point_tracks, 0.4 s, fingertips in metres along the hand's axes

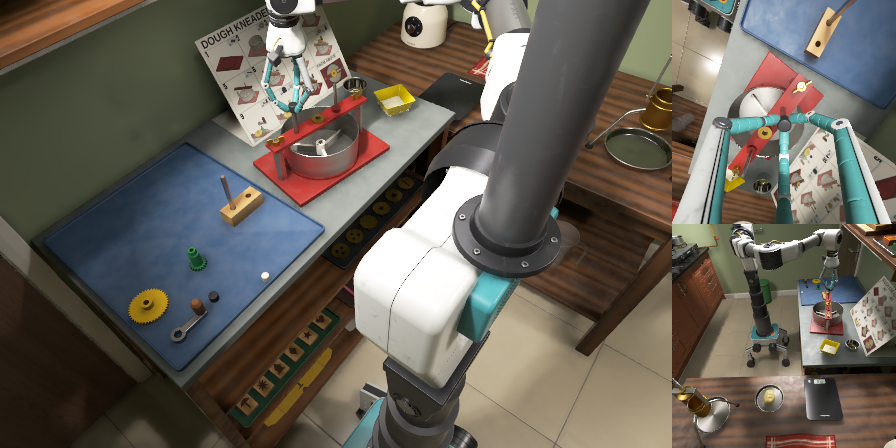R -98 -270 1039, 1 61 79, -74 -53 42, 15, tips 0 -13 198, 11 7 199, -13 8 199. Base. Camera 1677, -5 -63 -78
0: (287.4, 58.3, 0.945)
1: (297.5, 108.6, 1.032)
2: (286.8, 102.2, 1.047)
3 thumb: (0.000, -0.013, 0.198)
4 index: (0.011, 0.007, 0.199)
5 middle: (-0.013, 0.008, 0.199)
base: (0.000, 0.000, 0.000)

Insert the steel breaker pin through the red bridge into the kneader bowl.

0: (290.0, 76.9, 0.981)
1: (301.0, 125.3, 1.065)
2: (287.5, 117.0, 1.085)
3 thumb: (0.000, 0.010, 0.189)
4 index: (-0.021, -0.011, 0.182)
5 middle: (0.020, -0.013, 0.181)
